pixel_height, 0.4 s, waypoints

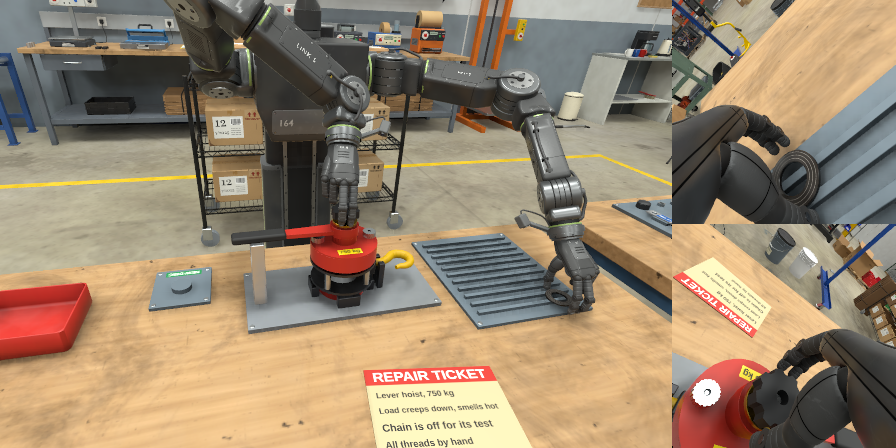R 33 322 632, -1 100 1, -2 1 -100, 59, tips 12 4 105, 21 75 106, 5 75 106, -8 34 50, -18 34 45. L 471 484 609, 0 100 0, -25 0 97, 62, tips 13 -2 104, 20 -76 106, 5 -77 105, -8 -34 55, -18 -33 50. Base. Camera 508, 2 49 87, 100 -4 0

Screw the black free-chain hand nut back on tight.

R345210185500387499501t500500500i499500500m500500500r500500503l501498503 L560296023500500500499t500500500i500499500m500500500r500500501l500500500 B500500500
